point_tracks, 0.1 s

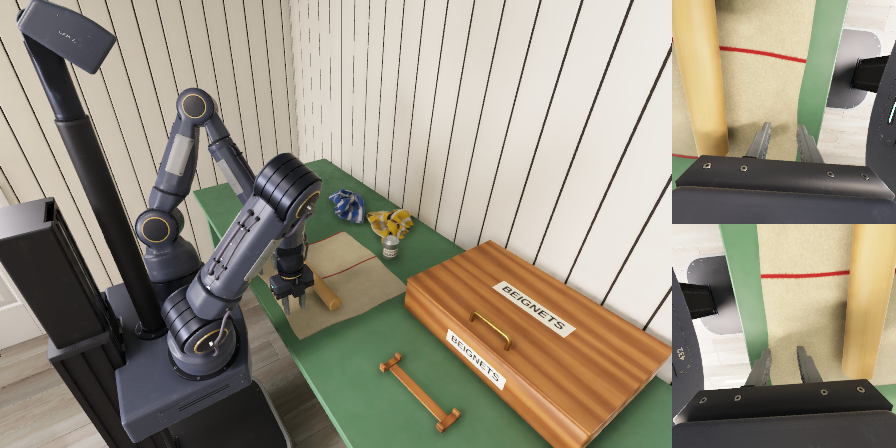R -117 234 1030, 1 84 55, 85 -29 43, 36. L -221 141 1172, 0 84 55, -85 29 -44, 36. Base. Camera 794, -1 -84 -55
0: (290.3, 273.5, 0.965)
1: (284.6, 309.7, 1.018)
2: (302.4, 302.0, 1.043)
10: (262.2, 236.4, 1.107)
11: (258.2, 269.8, 1.160)
12: (274.4, 263.8, 1.185)
base: (0.000, 0.000, 0.000)

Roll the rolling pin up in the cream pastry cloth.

0: (291.4, 277.2, 0.973)
1: (285.7, 312.9, 1.027)
2: (303.3, 305.1, 1.051)
10: (263.8, 239.8, 1.116)
11: (259.8, 272.9, 1.169)
12: (275.9, 266.8, 1.194)
